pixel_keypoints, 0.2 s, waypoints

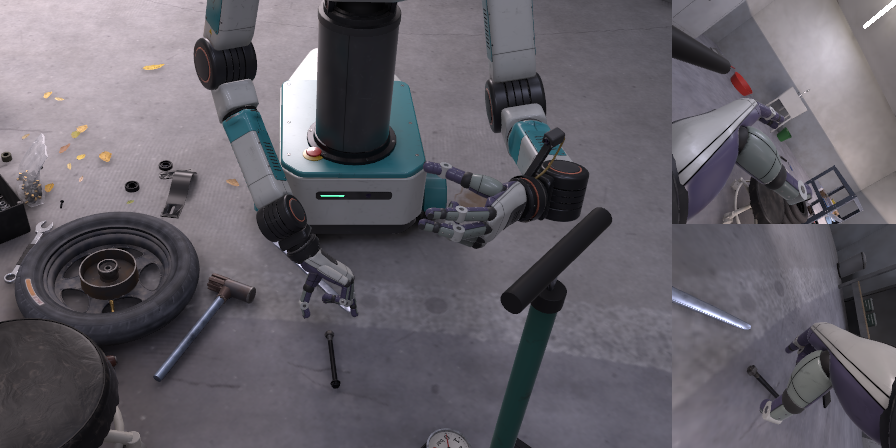R -10 171 1550, -6 96 28, 99 2 15, 50, tips 15 0 122, 15 95 121, 6 36 87, -9 32 78, -19 32 71. L 125 -40 1035, -97 -24 -5, 11 -62 78, 93, tips 15 10 122, 24 -103 119, 6 -105 123, -9 -32 79, -18 -32 71. Camera 1216, 4 -76 -65

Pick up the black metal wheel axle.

R498550503479637504509637502t500511500i500494501m500500500r500499501l501500500 L682486500t500500500i499500500m500500500r500500500l501500500
